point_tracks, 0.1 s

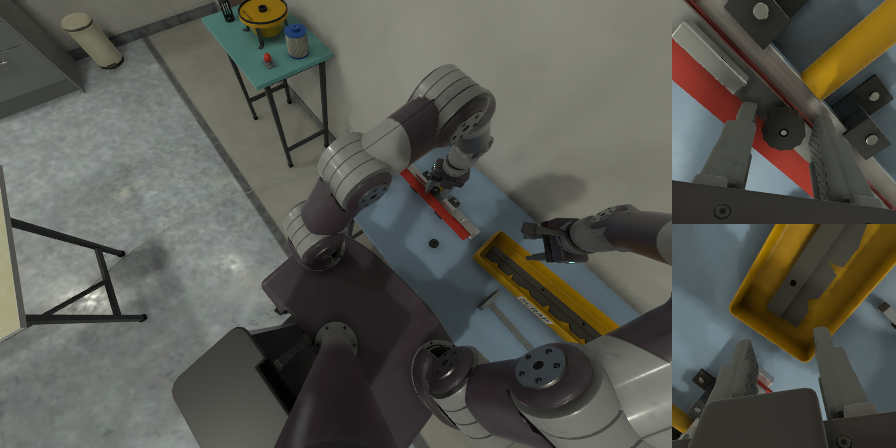R 524 62 595, 15 25 96, -7 97 -24, 45. L 336 -114 751, 1 38 93, 95 29 -12, 42. Base. Camera 734, 0 -38 -93
0: (570.9, 238.1, 0.480)
1: (530.6, 234.2, 0.602)
2: (534.0, 258.6, 0.587)
10: (452.4, 167.2, 0.640)
11: (444.6, 191.4, 0.748)
12: (426.0, 186.5, 0.755)
base: (0.000, 0.000, 0.000)

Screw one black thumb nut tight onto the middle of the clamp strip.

0: (550.0, 234.1, 0.494)
1: (510.1, 232.9, 0.617)
2: (520.6, 254.6, 0.599)
10: (454.7, 163.8, 0.627)
11: (447.3, 189.0, 0.734)
12: (426.6, 184.0, 0.742)
